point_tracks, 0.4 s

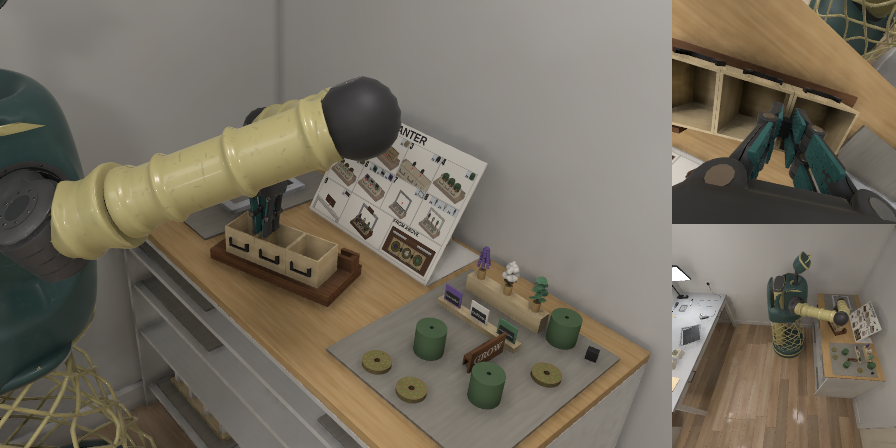R -155 0 1517, -4 85 53, -86 -30 42, 14. Base. Camera 915, 4 -85 -53
0: (264.4, 175.4, 1.454)
1: (271.3, 225.5, 1.510)
2: (258.9, 220.9, 1.524)
base: (0.000, 0.000, 0.000)

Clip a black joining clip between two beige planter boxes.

0: (264.2, 175.7, 1.453)
1: (273.5, 226.7, 1.507)
2: (256.3, 220.3, 1.527)
